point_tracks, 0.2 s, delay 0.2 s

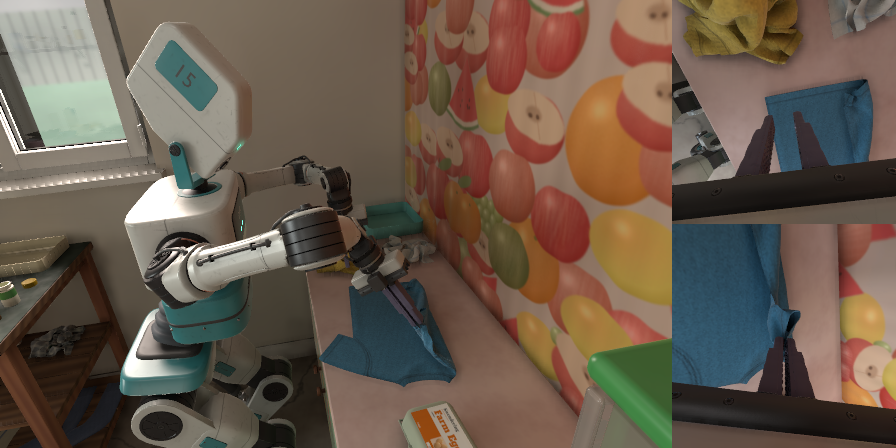R 187 222 918, 61 77 17, 74 -47 -49, 4. L 52 110 1156, 22 88 41, 98 -20 -9, 28. Base. Camera 701, -8 -90 -43
0: (384.6, 279.1, 0.898)
1: (410.2, 319.3, 0.924)
2: (418.9, 315.6, 0.912)
10: (344.3, 224.2, 1.106)
11: (360.7, 258.6, 1.153)
12: (344.8, 261.6, 1.158)
base: (0.000, 0.000, 0.000)

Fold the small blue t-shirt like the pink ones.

0: (412.0, 260.1, 0.875)
1: (425.3, 304.6, 0.914)
2: (435.8, 302.9, 0.902)
10: (344.4, 224.2, 1.106)
11: (360.8, 258.5, 1.153)
12: (344.8, 261.6, 1.158)
